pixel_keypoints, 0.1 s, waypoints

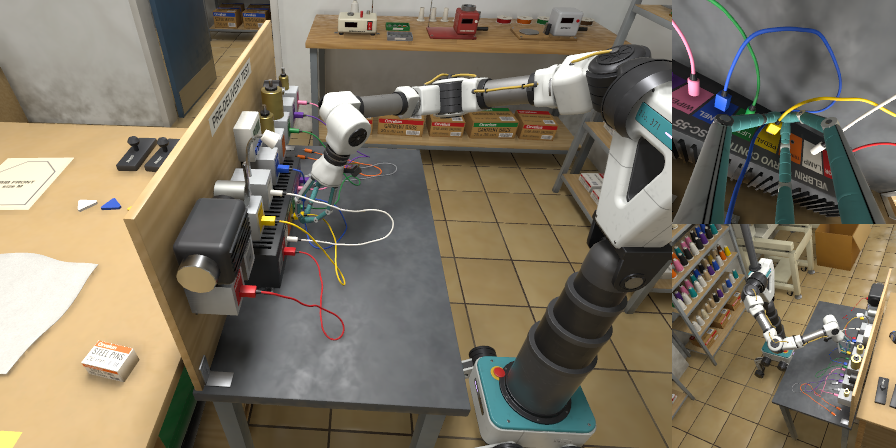R -81 -13 1089, -38 69 61, -7 64 -76, 0, tips 0 -11 198, 2 -1 199, -2 4 200. Base. Camera 740, 1 -77 -64

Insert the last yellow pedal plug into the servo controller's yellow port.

R478438496462479506460497486t500518493i474488486m525483485 B500500500
